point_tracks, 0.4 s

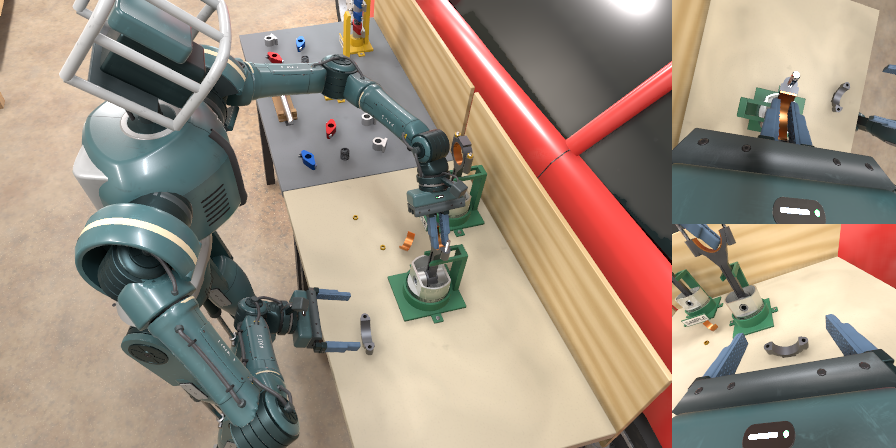R 27 203 1209, 94 10 34, 15 76 -63, 110. L 223 37 1235, 15 94 32, -96 21 -16, 12. Base. Camera 1170, 0 -65 -76
0: (292.9, 317.3, 1.169)
1: (343.0, 293.7, 1.250)
2: (353.0, 347.4, 1.168)
10: (433.5, 187.0, 1.196)
11: (431.9, 242.1, 1.232)
12: (446.0, 238.8, 1.237)
base: (0.000, 0.000, 0.000)

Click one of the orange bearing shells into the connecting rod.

0: (293.6, 317.6, 1.169)
1: (343.6, 294.0, 1.250)
2: (353.6, 347.7, 1.169)
10: (433.7, 188.7, 1.198)
11: (431.5, 243.5, 1.235)
12: (445.5, 240.3, 1.240)
